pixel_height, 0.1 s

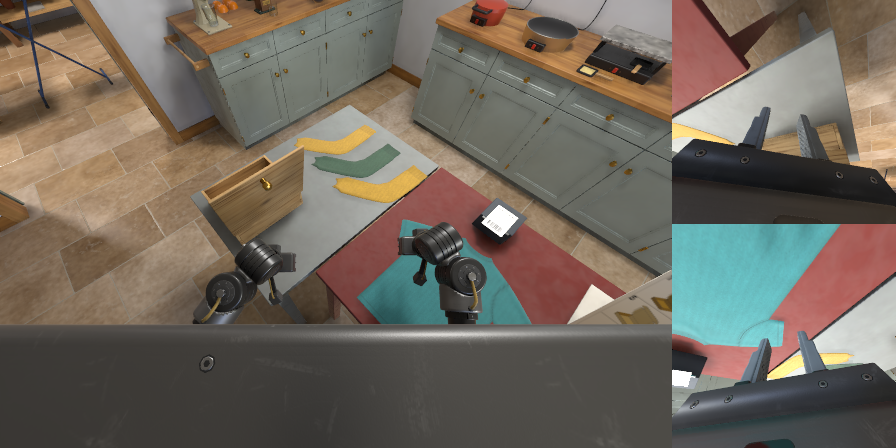R 222 681 309, 0 93 37, -100 0 0, 38. L -159 682 261, 0 94 34, -100 0 -1, 38. Base. Head 0 60. Camera 824, 0 87 50, 100 0 0

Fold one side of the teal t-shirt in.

R409247144 L280263142 B500500435 E500500
